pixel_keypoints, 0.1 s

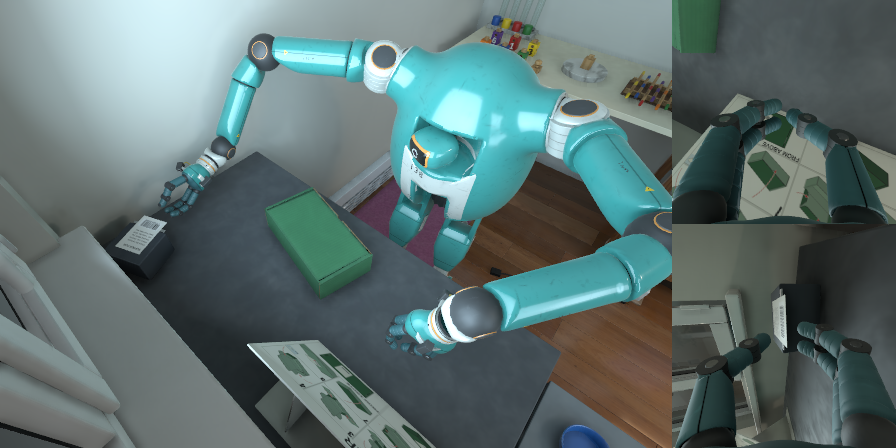R -471 -49 1012, -56 76 -32, 8 43 90, 29, tips 0 -24 145, 12 23 147, -12 23 147. L 131 237 716, -30 47 83, 80 60 -5, 4, tips 0 11 146, 12 -10 146, -12 -10 146. Base. Camera 838, 1 -64 -77

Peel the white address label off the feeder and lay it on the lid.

R362428500328468503336479496t500504500i500495500m500496500 L596656500568680500560671500t500500500i500500500m500501500 B500500500
